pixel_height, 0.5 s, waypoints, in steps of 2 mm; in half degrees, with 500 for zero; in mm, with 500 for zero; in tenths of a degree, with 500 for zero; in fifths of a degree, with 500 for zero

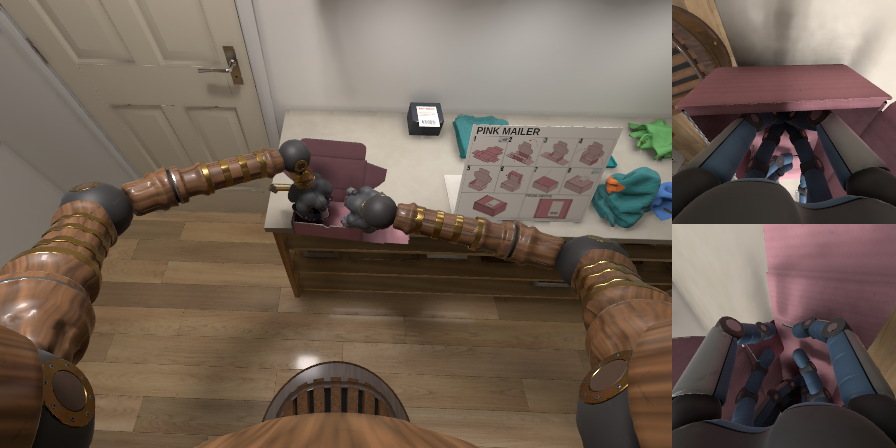R 80 818 566, -8 81 59, -81 29 -50, 44, tips 0 -30 179, 29 0 179, 0 33 181, -35 1 181. L -54 837 559, 18 98 5, -60 7 79, 0, tips 0 10 178, 7 -2 178, -3 -10 179, -10 1 180. Base. Head 0 58. Camera 1678, 0 85 53, 100 0 0

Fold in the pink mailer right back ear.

R359203430503499497497t500500500i501500500m500498499r503499499 L319215416500500500500t500479487i468502477m503535475r535499475 B500500500
